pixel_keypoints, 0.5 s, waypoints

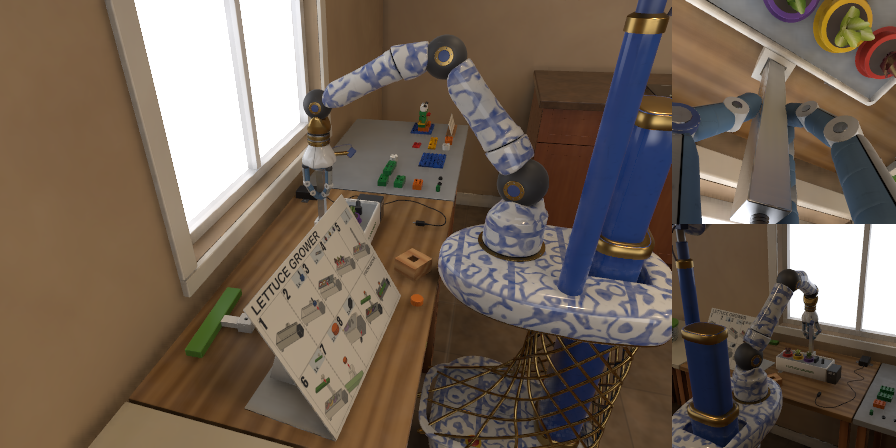R -44 -84 1290, 1 87 50, -30 48 -83, 8, tips 0 -27 144, 5 2 146, -4 2 147. Base. Camera 757, -4 -86 -52

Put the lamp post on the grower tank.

R482392500487445510480459486t500534481i460477452m541477451 B500500500
